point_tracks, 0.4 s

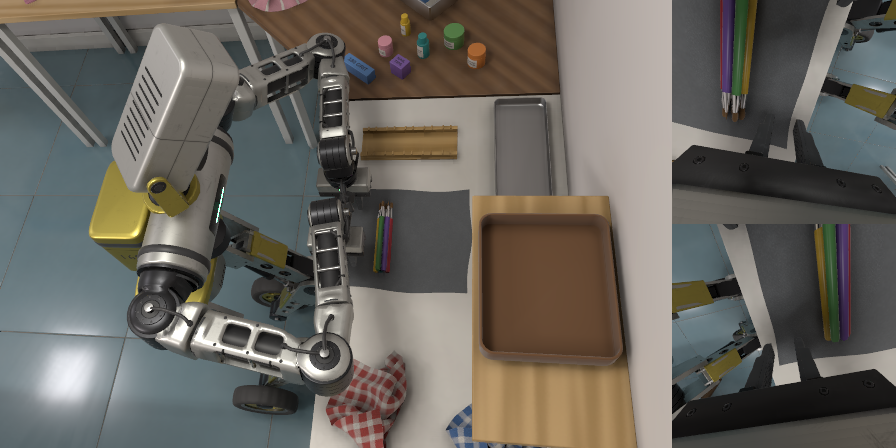R 18 79 1311, 17 45 87, 98 2 -20, 29. L 36 -46 1372, 18 45 88, -98 -1 21, 28. Base. Camera 1222, -17 -45 -88
0: (333.7, 235.1, 1.206)
1: (332.4, 258.8, 1.316)
2: (354.4, 259.5, 1.306)
10: (341.6, 175.6, 1.267)
11: (340.4, 202.7, 1.377)
12: (361.0, 202.8, 1.367)
base: (0.000, 0.000, 0.000)

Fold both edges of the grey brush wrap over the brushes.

0: (336.0, 237.9, 1.217)
1: (334.5, 261.1, 1.327)
2: (356.3, 261.8, 1.317)
10: (344.0, 177.9, 1.278)
11: (342.2, 204.7, 1.388)
12: (362.7, 204.9, 1.378)
